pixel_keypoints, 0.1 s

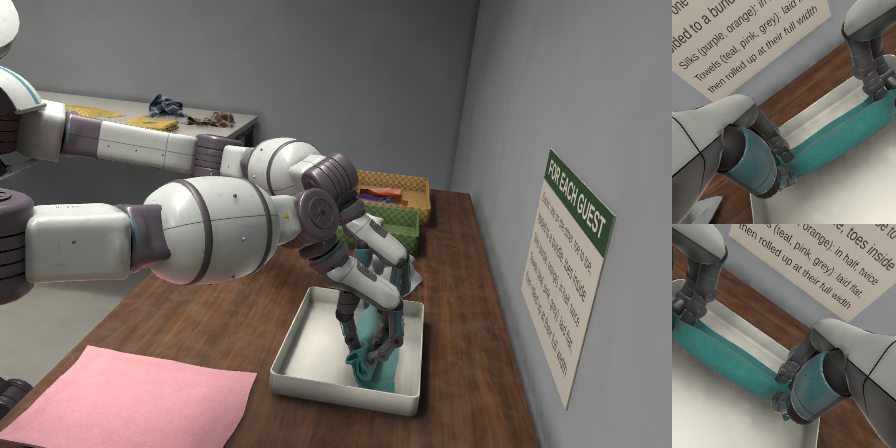R 50 207 1049, -8 94 34, 99 11 -6, 7, tips 23 42 153, 30 70 155, 6 70 154. L 78 150 1217, -8 94 32, -97 -15 18, 8, tips 22 -44 153, 30 -71 155, 6 -73 154. Base. Camera 1402, 9 -94 -33

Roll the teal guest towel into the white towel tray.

R547590497528683498540686499t500513496i499490497m500496498 L556530500539614499549618501t501488496i499511496m500502499 B500500500
